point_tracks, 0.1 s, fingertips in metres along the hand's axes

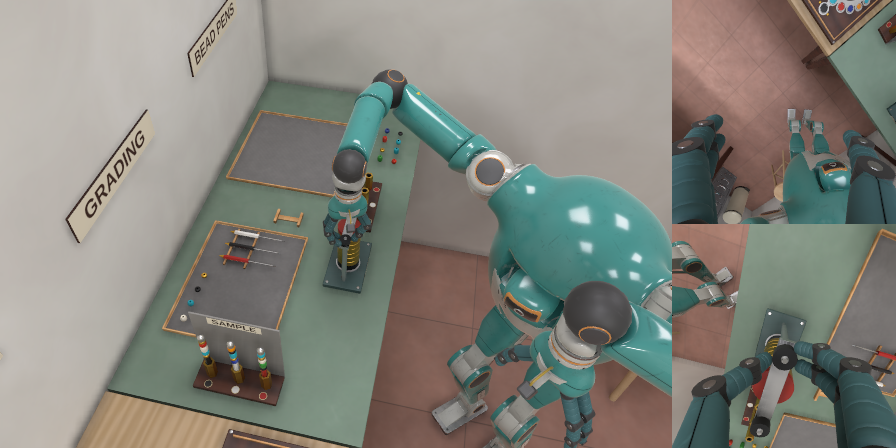R 24 32 1347, -2 66 75, -99 9 -10, 24, tips 0 -22 145, 12 19 146, -12 19 147. L 297 255 816, -2 66 75, -54 -64 55, 126, tips 0 75 145, 12 -74 147, -12 -74 147. Base. Camera 1222, 2 -66 -75
0: (346.6, 202.5, 1.256)
1: (353.7, 235.6, 1.349)
2: (336.0, 237.2, 1.344)
3 thumb: (0.000, -0.022, 0.145)
4 index: (0.012, 0.019, 0.146)
5 middle: (-0.012, 0.019, 0.147)
10: (563.5, 358.2, 0.725)
11: (501.7, 358.4, 0.856)
12: (575.5, 439.1, 0.776)
13 thumb: (0.000, 0.075, 0.145)
14 index: (0.012, -0.074, 0.147)
15 middle: (-0.012, -0.074, 0.147)
base: (0.000, 0.000, 0.000)

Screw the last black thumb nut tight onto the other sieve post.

0: (346.6, 202.7, 1.256)
1: (357.2, 235.4, 1.350)
2: (332.5, 237.6, 1.344)
3 thumb: (0.000, -0.030, 0.145)
4 index: (0.012, 0.029, 0.146)
5 middle: (-0.012, 0.029, 0.147)
10: (563.4, 358.2, 0.725)
11: (501.7, 358.4, 0.856)
12: (575.5, 439.1, 0.776)
